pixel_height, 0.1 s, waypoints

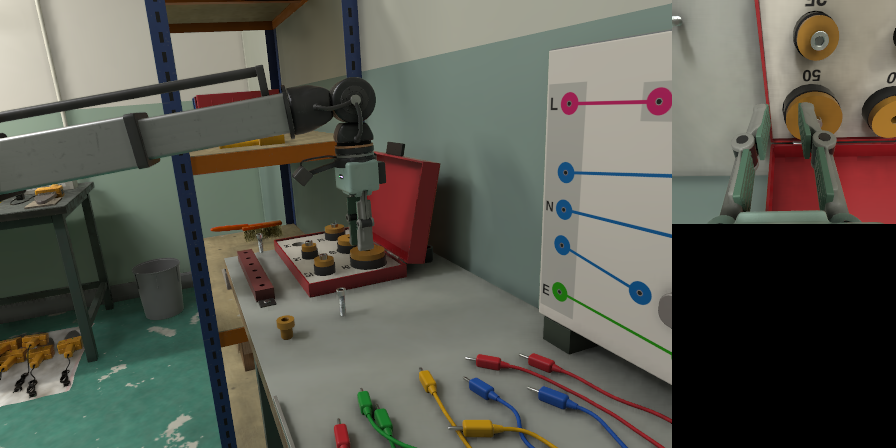R 25 232 750, 1 100 -2, -33 2 95, 26. Camera 310, -2 26 97, 100 8 0

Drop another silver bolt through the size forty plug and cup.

R343259078500500500499
